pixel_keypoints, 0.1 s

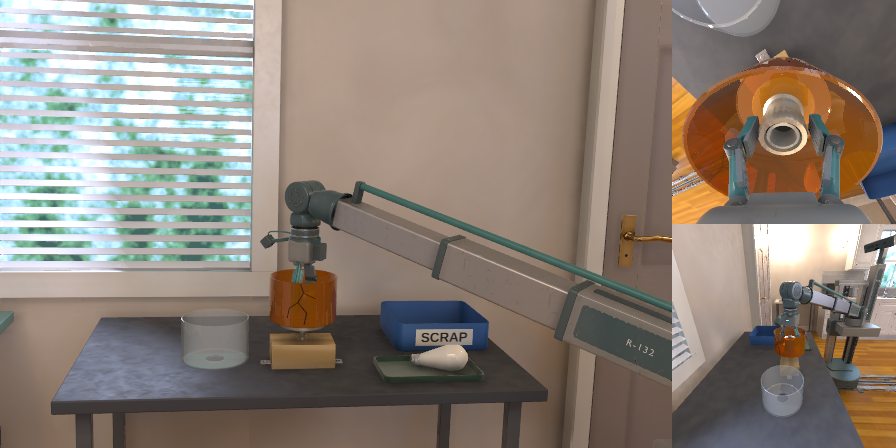R -73 165 1694, -3 99 15, 35 -13 93, 63. Base. Camera 561, 3 -99 -15

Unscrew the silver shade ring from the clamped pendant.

R468530500460614505473604495 B500500500
